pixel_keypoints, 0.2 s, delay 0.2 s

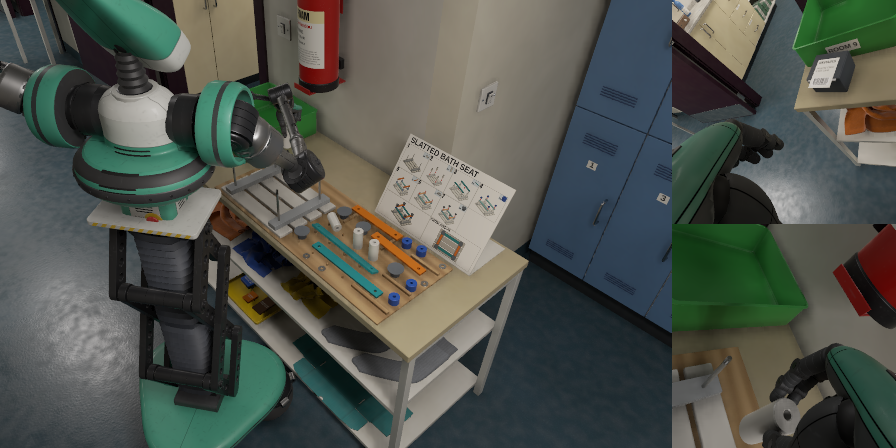R -173 -322 1880, 0 76 65, 13 -65 75, 23, tips 15 28 124, 24 65 125, 7 67 125, -11 43 56, -22 42 51. L -768 -309 1719, -2 77 64, -17 63 -76, 96, tips 15 12 123, 21 -106 124, 4 -106 125, -13 -107 122, -28 -104 102. Base. Camera 1220, 2 -76 -65

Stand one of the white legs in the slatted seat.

R433300530435350532437343526t501511497i498495499m500494498r500500500l501499501 L247301500249367500267340500 B500500500
